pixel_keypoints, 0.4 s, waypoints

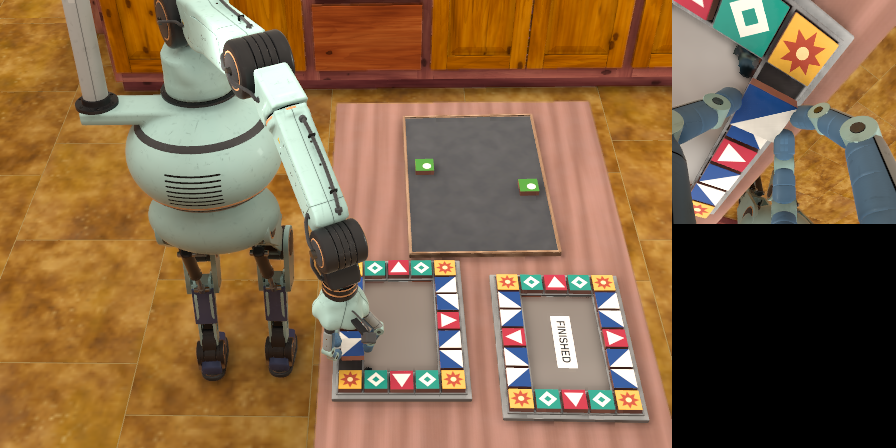R 10 215 1651, 2 72 69, -100 3 0, 32, tips 0 -44 146, 12 7 146, -12 7 146. Base. Camera 2104, -4 -72 -69

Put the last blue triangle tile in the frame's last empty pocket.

R502620499514688499493688499t500508498i497494498m503495499
